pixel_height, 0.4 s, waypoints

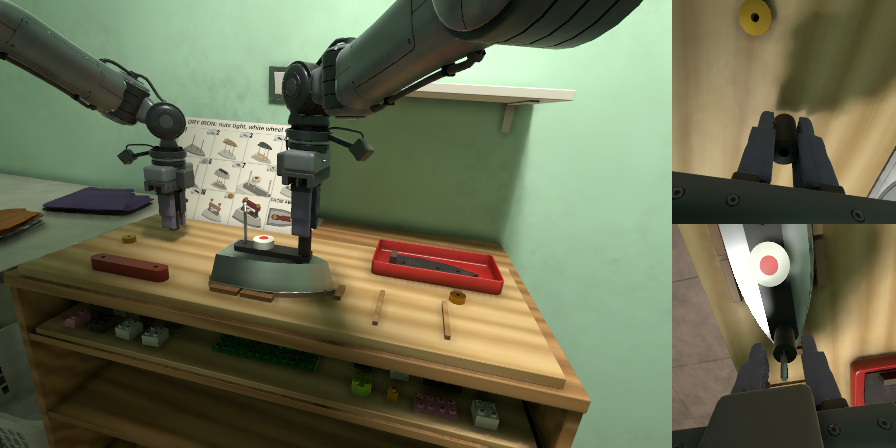R -38 186 549, 0 100 1, 24 0 97, 33. L -333 256 724, 0 100 0, 23 0 97, 21. Base. Camera 321, 2 31 95, 100 -7 0

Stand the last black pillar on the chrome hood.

R320190193499500500509 L184196128500500500479 B500500500
